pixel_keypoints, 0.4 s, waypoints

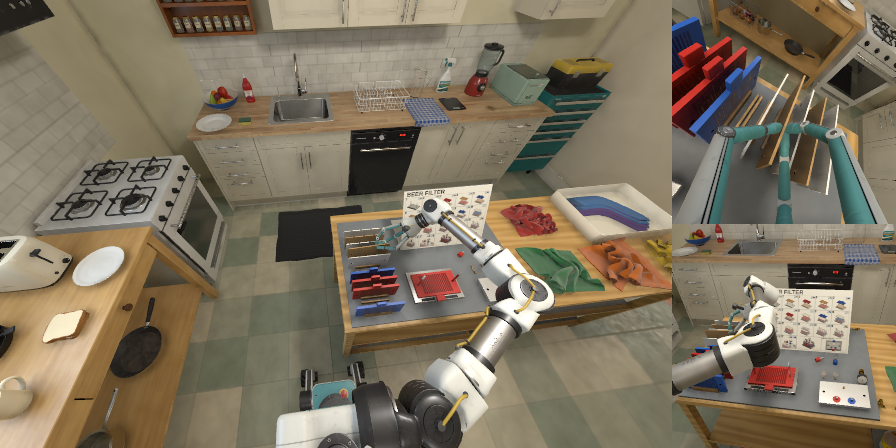R 189 94 1001, -70 49 52, -12 -79 60, 0, tips 0 -9 199, 4 3 199, -4 3 199. Base. Camera 992, -1 -61 -80

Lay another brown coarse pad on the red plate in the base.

R572492412546518414544508423t500512496i484491492m516491492
